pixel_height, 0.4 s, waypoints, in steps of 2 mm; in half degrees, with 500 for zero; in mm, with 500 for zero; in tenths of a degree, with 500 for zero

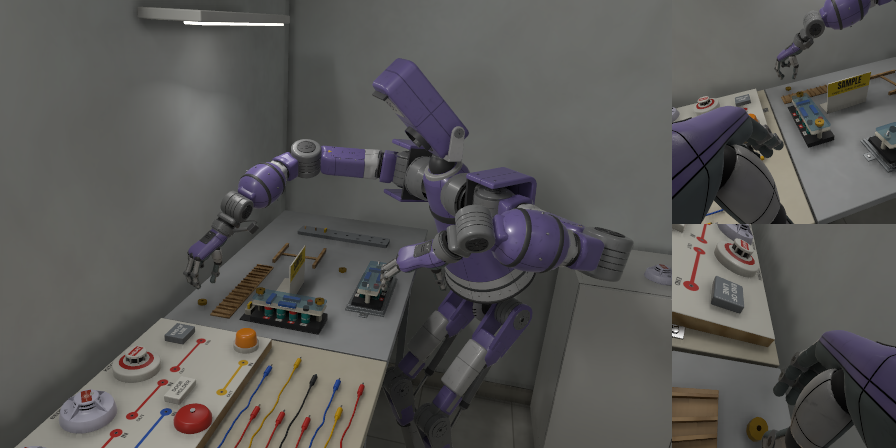R -324 689 1372, -6 100 0, -72 -5 -70, 35, tips 15 22 125, 24 72 126, 6 71 126, -10 40 66. L 196 520 1077, 10 91 41, 97 0 -25, 96, tips 15 12 123, 21 -106 124, 4 -106 125, -13 -107 122. Base. Camera 1582, 2 35 94, 100 -5 0

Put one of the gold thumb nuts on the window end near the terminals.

R202299417501506493499t500500500i500500500m500500500r500500500 L414281531500500500500
